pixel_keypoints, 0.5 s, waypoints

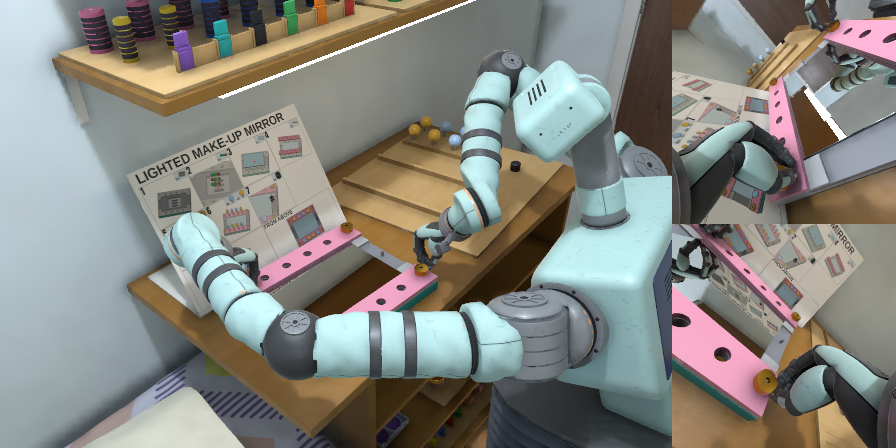R 183 80 1133, 5 83 56, -58 -43 69, 0, tips 13 36 102, 17 46 104, 4 48 104. L -169 125 1094, 5 82 56, -47 52 -71, 5, tips 11 -32 103, 17 -44 103, 4 -54 106. Base. Camera 754, -5 -83 -56

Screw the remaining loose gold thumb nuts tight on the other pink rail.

R593483499601570486580547511t500476502i500521501m500519501 L401521499406603497415588501t499503500i500499499m500496499 B500500500
